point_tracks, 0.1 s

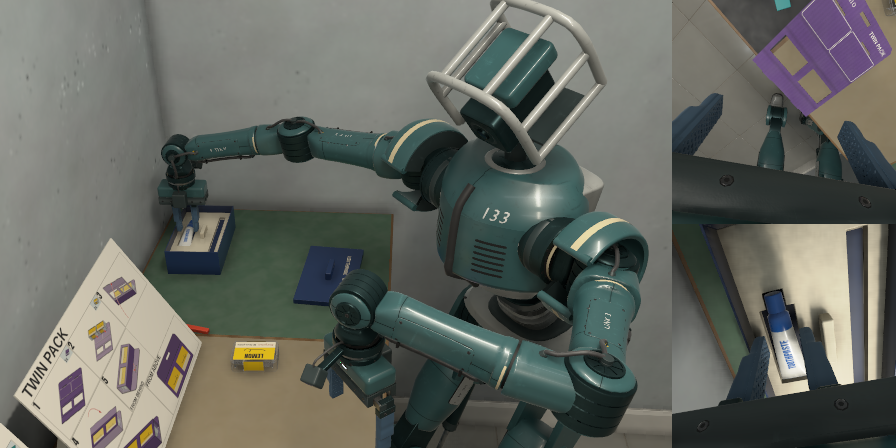R -367 4 1856, 1 84 54, 100 2 -5, 30. L 33 272 1069, 2 84 54, -53 -45 72, 110. Base. Camera 1061, -2 -84 -54
0: (180.9, 182.5, 1.792)
1: (176.9, 224.5, 1.858)
2: (196.8, 224.9, 1.855)
10: (357.8, 350.1, 1.004)
11: (333.7, 385.8, 1.115)
12: (384.2, 443.3, 1.022)
base: (0.000, 0.000, 0.000)

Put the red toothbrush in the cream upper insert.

0: (179.8, 174.8, 1.781)
1: (175.8, 217.4, 1.846)
2: (195.8, 217.8, 1.844)
